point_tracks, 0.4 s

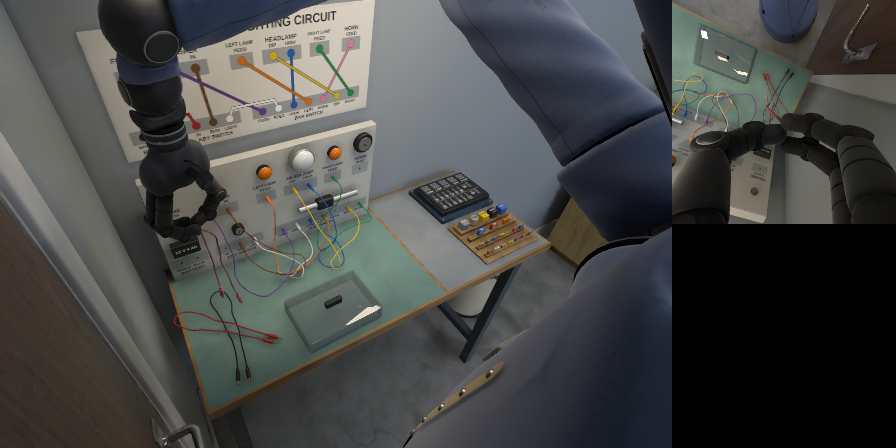R -258 7 694, -3 74 67, -65 50 -58, 0, tips 0 -9 157, 15 5 159, -15 5 159. Base. Camera 912, 3 -74 -68
0: (176.7, 172.5, 0.613)
1: (197.9, 224.4, 0.700)
2: (188.5, 229.9, 0.688)
3: (0.000, -0.009, 0.157)
4: (0.015, 0.005, 0.159)
5: (-0.015, 0.005, 0.159)
base: (0.000, 0.000, 0.000)

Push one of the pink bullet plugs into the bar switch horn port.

0: (176.7, 172.5, 0.613)
1: (197.9, 224.3, 0.700)
2: (188.5, 229.9, 0.688)
3: (0.000, -0.005, 0.155)
4: (0.015, 0.002, 0.158)
5: (-0.015, 0.003, 0.158)
